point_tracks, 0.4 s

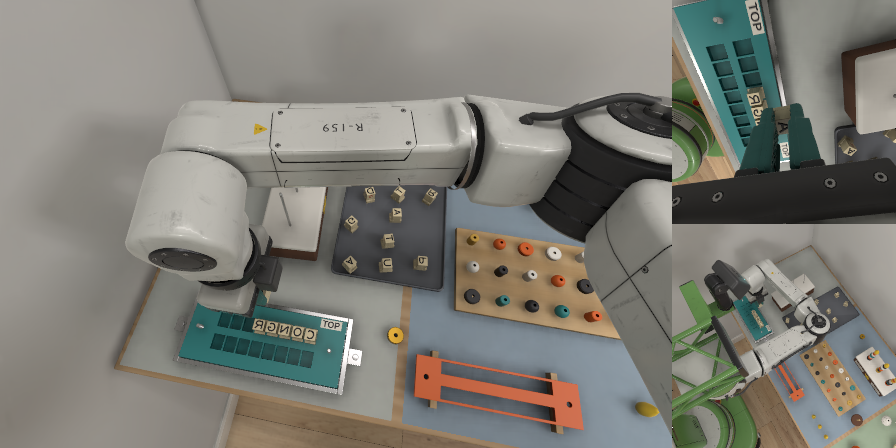R -110 93 445, 0 43 90, 17 -89 43, 15. Base. Head 11 64. Camera 1350, 0 -43 -90
0: (231.1, 261.0, 0.337)
1: (253.3, 301.0, 0.438)
2: (260.0, 276.8, 0.453)
base: (0.000, 0.000, 0.000)
head: (0.190, 1.122)

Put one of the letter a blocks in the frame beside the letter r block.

0: (207.0, 300.5, 0.358)
1: (233.9, 327.9, 0.459)
2: (239.6, 308.6, 0.471)
head: (0.193, 1.120)
